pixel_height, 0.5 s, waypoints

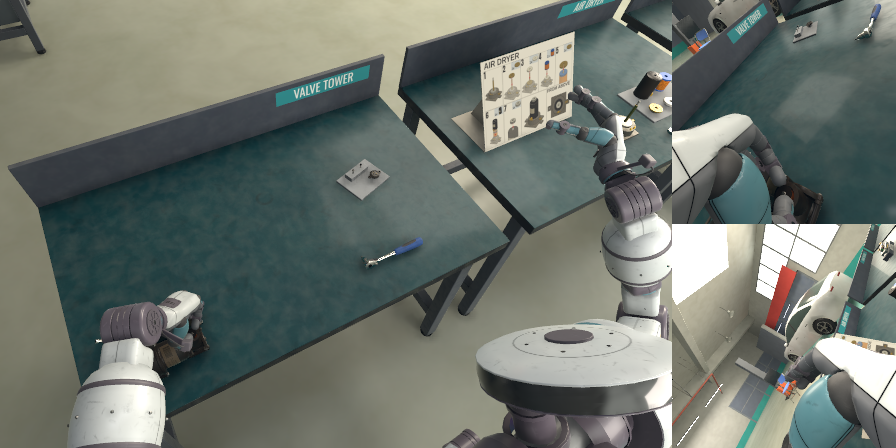R 570 688 842, -78 -10 62, 63 -4 78, 119, tips 21 -14 152, 30 130 154, 6 130 155. L -288 1056 432, 2 99 -11, -19 -10 -98, 6, tips 24 -38 134, 27 -72 135, 8 -56 78. Base. Camera 1134, 4 81 58, 100 -5 0

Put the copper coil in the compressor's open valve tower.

R566108447 L191332074500500500494t501491496i501507497m500500500 B500500500
